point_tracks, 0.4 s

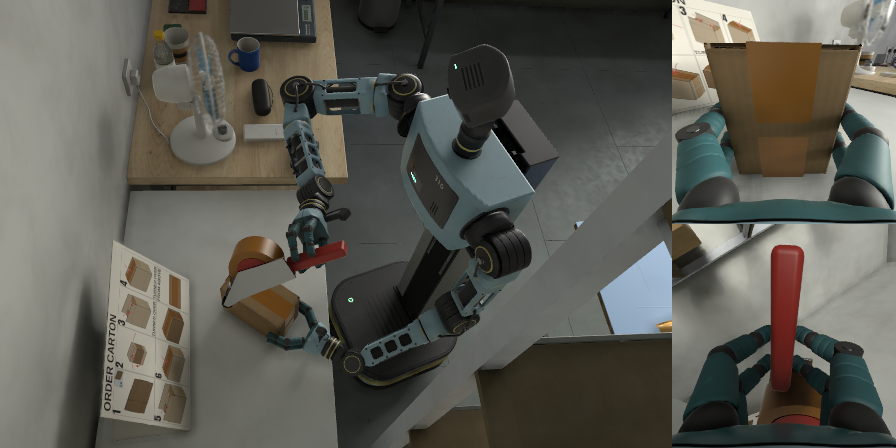R -60 72 1112, -5 65 -76, -38 -72 -59, 15, tips 19 -15 130, 19 16 130, -19 13 129, -19 -18 131. L -141 262 1501, -86 -48 19, 50 -71 49, 106, tips 19 60 131, 19 -62 131, -19 -62 131, -19 60 131. Base. Camera 1489, 10 -51 -85
0: (310.6, 220.3, 1.203)
1: (308.9, 264.4, 1.122)
2: (301.9, 252.8, 1.102)
3: (0.019, -0.015, 0.130)
4: (0.019, 0.016, 0.130)
5: (-0.019, 0.013, 0.129)
6: (-0.019, -0.018, 0.131)
10: (320.7, 341.5, 1.479)
11: (295.7, 300.8, 1.532)
12: (270.5, 337.5, 1.470)
13: (0.019, 0.060, 0.131)
14: (0.019, -0.062, 0.131)
15: (-0.019, -0.062, 0.131)
16: (-0.019, 0.060, 0.131)
base: (0.000, 0.000, 0.000)

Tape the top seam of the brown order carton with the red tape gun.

0: (296.3, 208.8, 1.190)
1: (296.8, 256.2, 1.122)
2: (295.6, 250.5, 1.106)
3: (0.019, 0.016, 0.112)
4: (0.019, -0.027, 0.099)
5: (-0.019, -0.026, 0.099)
6: (-0.019, 0.031, 0.092)
10: (320.8, 341.5, 1.479)
11: (294.3, 302.9, 1.528)
12: (272.1, 335.2, 1.474)
13: (0.019, 0.046, 0.134)
14: (0.019, -0.044, 0.135)
15: (-0.019, -0.042, 0.135)
16: (-0.019, 0.043, 0.134)
